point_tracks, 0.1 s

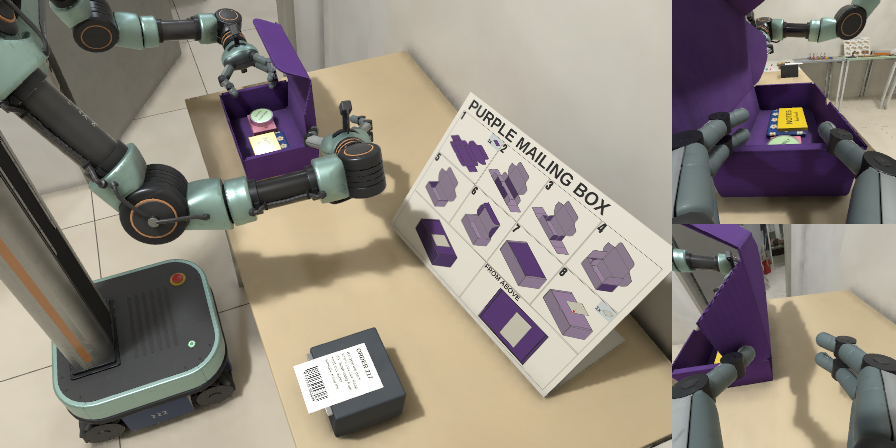R -2 -186 1051, -19 -44 88, 98 -17 13, 63, tips 0 -39 145, 12 41 147, -12 41 147. L -193 -319 1243, 35 77 -53, -93 33 -14, 72, tips 0 45 145, 12 -44 147, -12 -44 146. Base. Camera 1623, -1 -65 -76
0: (346.3, 146.9, 0.945)
1: (312.9, 130.9, 1.046)
2: (354.4, 124.8, 1.056)
3: (0.000, -0.039, 0.145)
4: (0.012, 0.041, 0.147)
5: (-0.012, 0.041, 0.147)
10: (238.2, 53.7, 1.306)
11: (232.5, 91.0, 1.237)
12: (270.3, 79.3, 1.249)
13: (0.000, 0.045, 0.145)
14: (0.012, -0.044, 0.147)
15: (-0.012, -0.044, 0.146)
base: (0.000, 0.000, 0.000)

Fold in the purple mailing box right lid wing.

0: (333.0, 143.5, 0.943)
1: (299.4, 127.6, 1.043)
2: (343.2, 121.3, 1.054)
3: (0.000, -0.043, 0.145)
5: (-0.012, 0.041, 0.146)
10: (238.1, 58.3, 1.313)
11: (233.1, 95.6, 1.244)
12: (270.4, 83.7, 1.257)
13: (0.000, 0.046, 0.146)
15: (-0.012, -0.042, 0.146)
